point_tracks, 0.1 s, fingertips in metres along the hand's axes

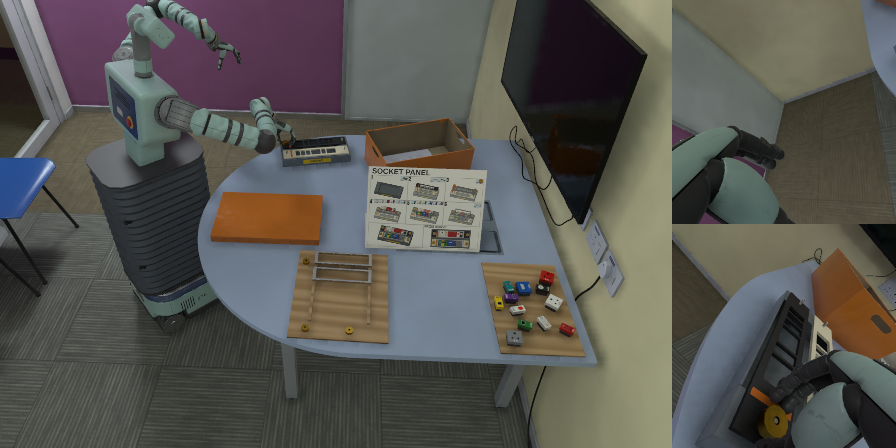R -222 -364 2374, -1 73 68, 100 5 -4, 31, tips 10 16 104, 21 59 105, 5 60 106. L -460 -688 2316, -2 73 68, -77 42 -47, 81, tips 13 10 103, 18 -89 104, 3 -89 105. Base. Camera 1419, 2 -73 -68
0: (283.4, 117.4, 2.292)
1: (279.1, 140.6, 2.375)
2: (290.5, 141.1, 2.373)
3 thumb: (0.010, 0.016, 0.104)
4 index: (0.021, 0.059, 0.105)
5 middle: (0.005, 0.060, 0.106)
10: (224.9, 36.7, 2.234)
11: (218.1, 66.9, 2.292)
12: (238.3, 60.3, 2.340)
13 thumb: (0.013, 0.010, 0.103)
14 index: (0.018, -0.089, 0.104)
15 middle: (0.003, -0.089, 0.105)
base: (0.000, 0.000, 0.000)

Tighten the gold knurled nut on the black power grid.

0: (283.3, 117.4, 2.292)
1: (278.7, 140.5, 2.375)
2: (290.9, 141.1, 2.373)
3 thumb: (0.012, 0.016, 0.104)
4 index: (0.020, 0.063, 0.105)
5 middle: (0.005, 0.062, 0.105)
